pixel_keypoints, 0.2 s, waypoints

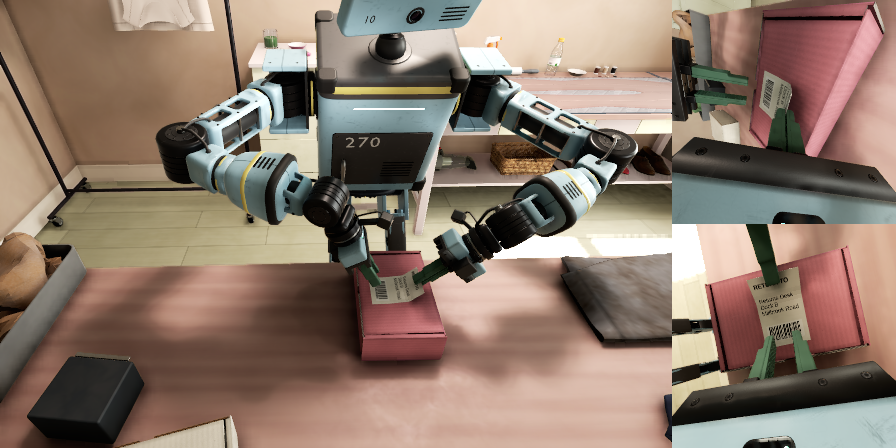R 79 106 798, 46 70 54, 3 60 -80, 24. L 178 117 810, -75 54 37, 66 58 48, 0. Base. Camera 687, 1 -79 -61

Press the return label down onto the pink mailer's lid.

R511516500535563500538586500 L632537500584583498581578502 B500500500
